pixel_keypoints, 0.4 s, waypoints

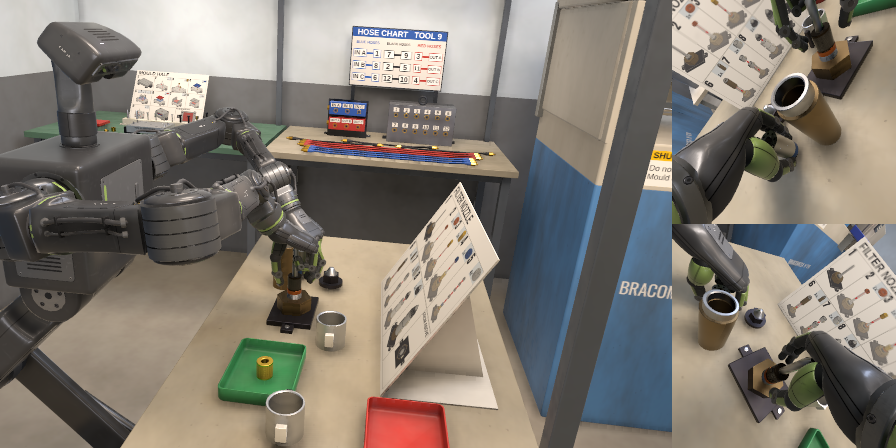R -84 109 1096, -6 94 35, 91 -10 41, 46, tips 15 16 124, 24 77 125, 7 77 125, -10 40 66, -22 39 60. L -83 102 1288, -6 94 35, -81 -25 53, 22, tips 15 -27 124, 24 -65 126, 6 -63 125, -10 -43 56, -22 -42 51. Base. Camera 572, 6 -94 -35

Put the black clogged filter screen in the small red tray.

R460495501450579507467576495t500514500i500486500m500486500r500500500l500500500 L466492500460559497469563503t501486496i499509497m500506498r500500500l500500500 B500500500
